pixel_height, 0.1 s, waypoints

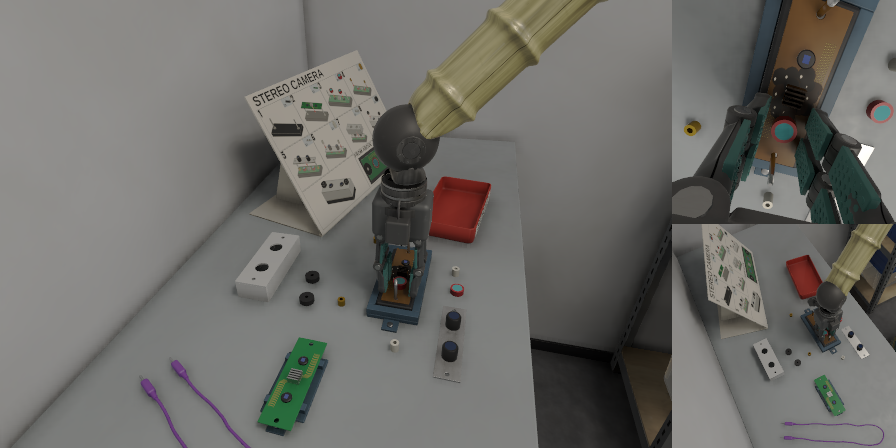R 80 453 548, 0 100 0, 96 0 -29, 35. Camera 498, -3 54 84, 100 5 0

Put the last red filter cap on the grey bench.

R399275046500500500481
